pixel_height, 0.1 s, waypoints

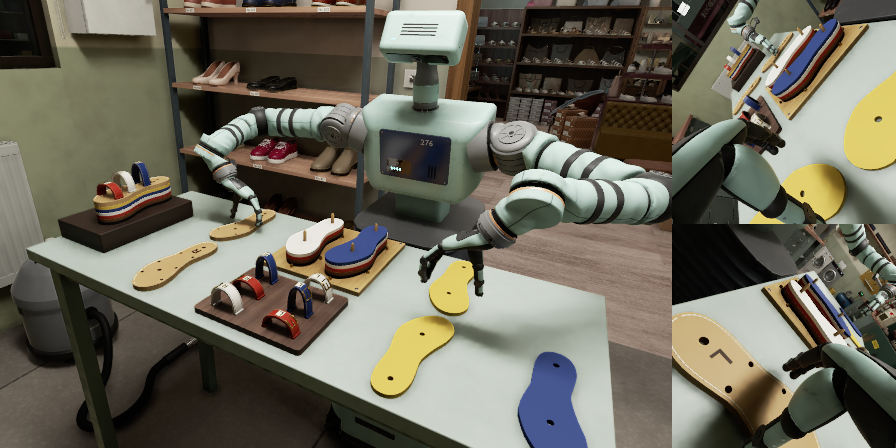R -232 444 1052, -1 100 -4, 88 -1 -48, 80, tips 13 -7 104, 17 86 105, 3 86 105. L 215 376 629, -4 100 -5, 87 1 -49, 80, tips 13 7 104, 17 -85 105, 4 -86 105. Base. Camera 473, 1 40 92, 100 -3 0

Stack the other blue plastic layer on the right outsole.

R244217029500500500500t500500500i500500500m500500500 L498318086499500500501t500500500i500500500m500500500 B500500500
